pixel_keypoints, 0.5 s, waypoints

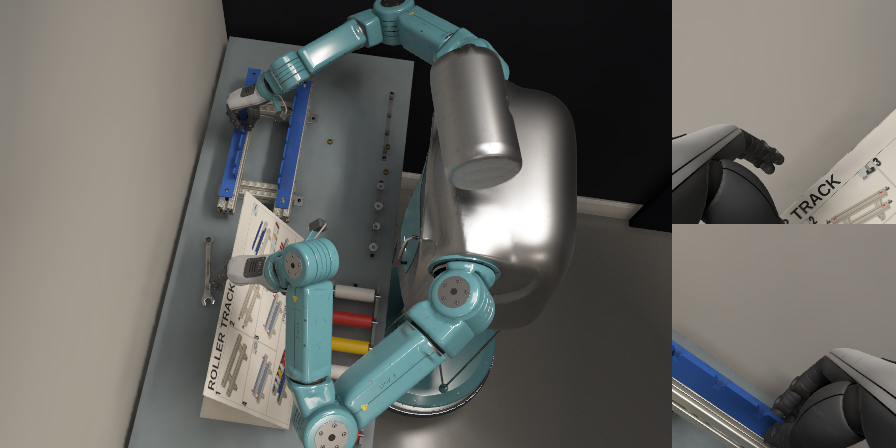R -215 -233 1710, -5 52 85, -98 -19 6, 0, tips 14 40 125, 21 54 125, 4 55 125. L -149 110 1290, -4 42 91, 99 14 -2, 96, tips 15 12 123, 21 -106 124, 4 -106 125. Base. Camera 2365, 4 -42 -91

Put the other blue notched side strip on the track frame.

R407303501415355501404352502t502514495i499492497m500495498 L412553500 B500500500
